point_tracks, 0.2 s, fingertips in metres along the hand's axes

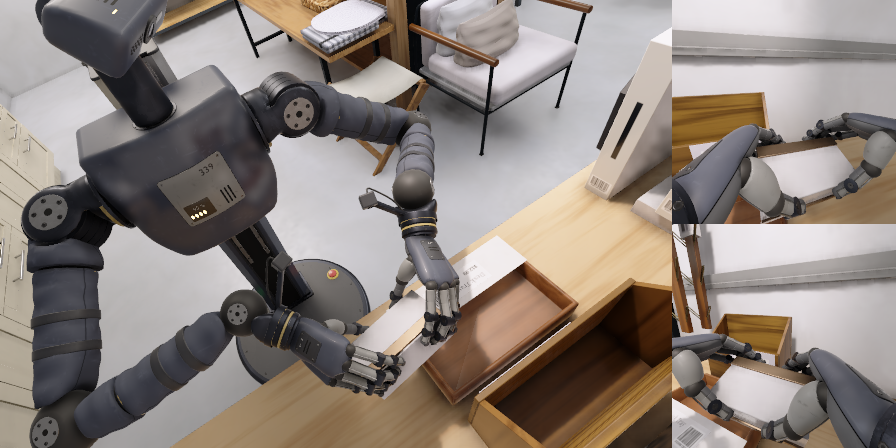R 68 197 582, 84 20 51, 44 31 -84, 78, tips 16 0 125, 21 93 126, 4 94 125, -13 93 121, -28 97 106. L 122 157 595, -24 94 26, -44 -34 83, 79, tips 15 -1 125, 21 -94 126, 4 -95 126, -12 -95 122, -29 -96 107. Camera 760, -22 -61 -77
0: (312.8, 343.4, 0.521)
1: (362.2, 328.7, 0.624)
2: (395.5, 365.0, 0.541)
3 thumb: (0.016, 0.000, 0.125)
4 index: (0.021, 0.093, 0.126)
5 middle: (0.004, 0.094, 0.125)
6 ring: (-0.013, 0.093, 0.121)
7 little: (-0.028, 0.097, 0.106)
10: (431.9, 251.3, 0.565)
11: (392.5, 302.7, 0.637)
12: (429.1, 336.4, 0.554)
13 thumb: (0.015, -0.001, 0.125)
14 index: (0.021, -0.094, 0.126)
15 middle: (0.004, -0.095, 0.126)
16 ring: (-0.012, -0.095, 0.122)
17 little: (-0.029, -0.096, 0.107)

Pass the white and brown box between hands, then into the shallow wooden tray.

0: (312.7, 343.3, 0.521)
1: (364.5, 331.0, 0.617)
2: (392.5, 361.8, 0.547)
3 thumb: (0.016, 0.027, 0.124)
4 index: (0.020, 0.080, 0.126)
5 middle: (0.004, 0.088, 0.125)
6 ring: (-0.012, 0.089, 0.122)
7 little: (-0.028, 0.096, 0.107)
10: (432.1, 250.0, 0.565)
11: (392.4, 301.5, 0.637)
12: (429.6, 335.3, 0.553)
13 thumb: (0.015, 0.001, 0.125)
14 index: (0.021, -0.095, 0.126)
15 middle: (0.004, -0.096, 0.126)
16 ring: (-0.012, -0.096, 0.122)
17 little: (-0.029, -0.097, 0.106)
